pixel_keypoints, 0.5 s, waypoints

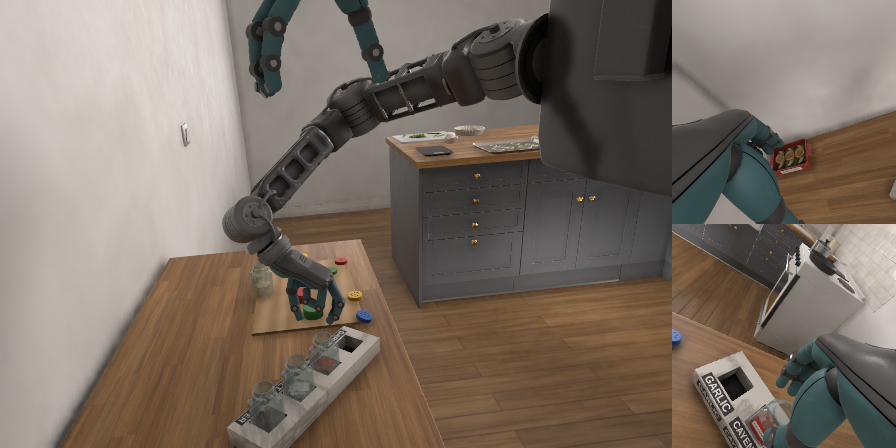R -39 171 867, 6 94 34, 98 0 -18, 44, tips 14 17 124, 24 77 125, 6 76 125, -10 42 57. L -10 -139 426, 6 94 35, 90 -21 39, 96, tips 15 12 123, 21 -106 124, 4 -106 125, -13 -107 122. Base. Camera 591, -6 -94 -35

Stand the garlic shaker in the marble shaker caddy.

R446503621435587601469577633t500495500i500504500m500505500r500498508 L478099500 B500500500
